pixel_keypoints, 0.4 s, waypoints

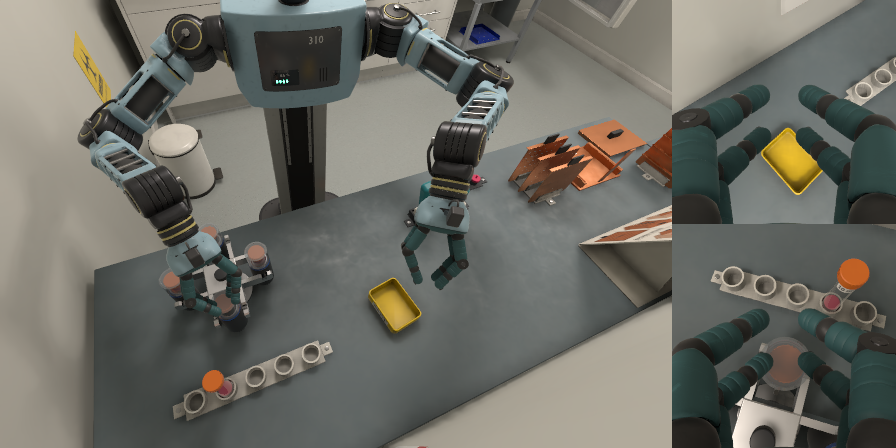R -207 139 586, 38 86 33, -78 49 -39, 19, tips 19 -18 131, 19 18 131, -19 19 130, -19 -17 130. L 156 87 547, -18 97 17, -98 -20 10, 19, tips 19 18 131, 19 -18 131, -19 -18 131, -19 18 131. Base. Camera 1541, 4 -57 -82

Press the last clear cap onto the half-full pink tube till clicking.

R350527484394601488375620488i500500500m500499501r500496504 L606476497578575498601582498t500500500i500500500m500500500r500500500 B500500500
